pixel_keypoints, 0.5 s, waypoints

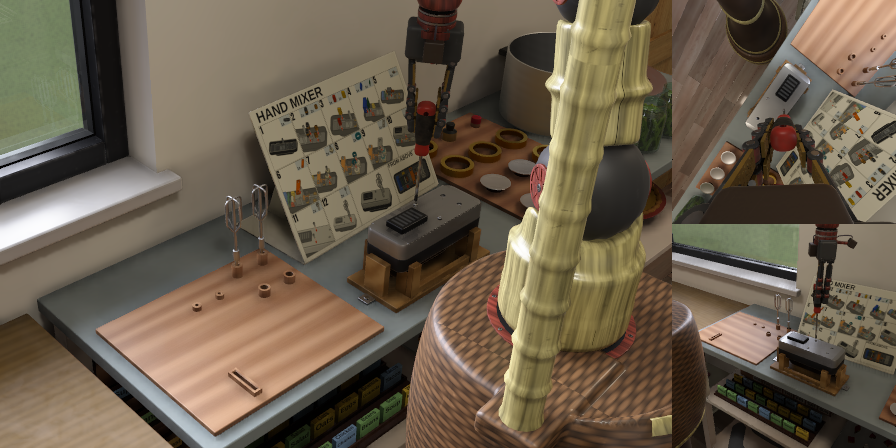R 154 -178 1631, -5 83 55, -99 -10 7, 30. Base. Camera 1038, 5 -84 -55

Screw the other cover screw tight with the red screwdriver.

R595257503593353504581352502 B500500500
